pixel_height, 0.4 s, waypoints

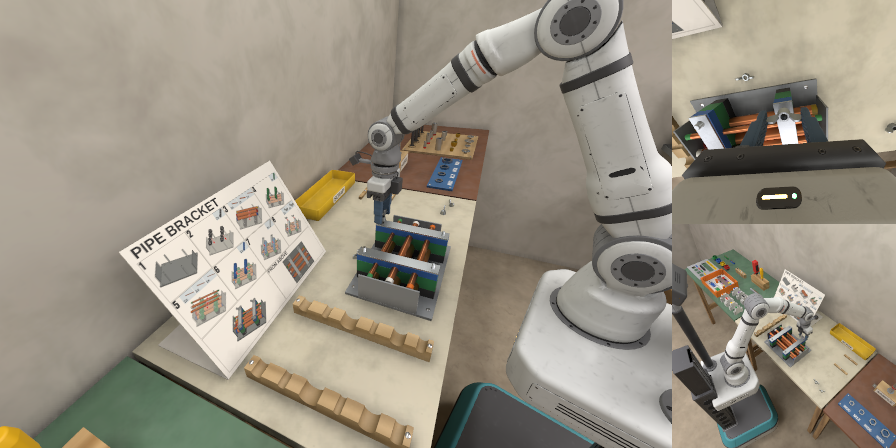R 112 443 726, 0 100 0, 50 0 87, 47. Base. Camera 558, -2 54 84, 100 4 0

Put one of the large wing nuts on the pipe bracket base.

R381214112500500500510 B500500500
